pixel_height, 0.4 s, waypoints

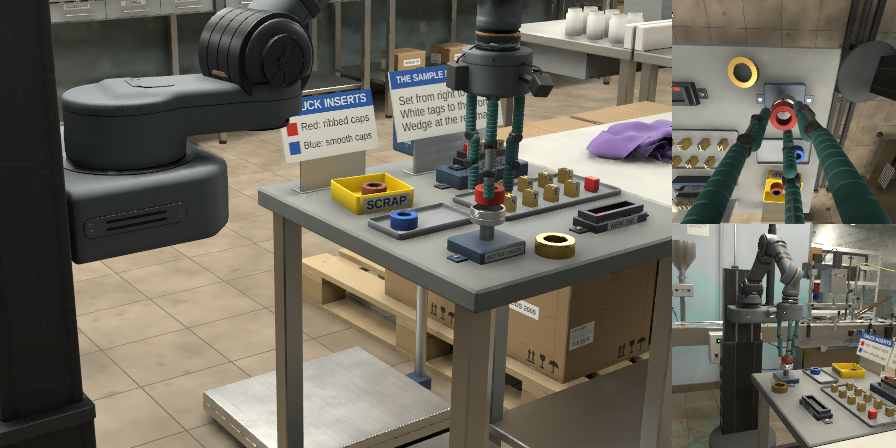R 228 429 1459, 0 100 -1, -21 -1 -98, 42. Base. Camera 537, 0 32 95, 100 0 0

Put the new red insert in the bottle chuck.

R489185104500501500491 B500500500
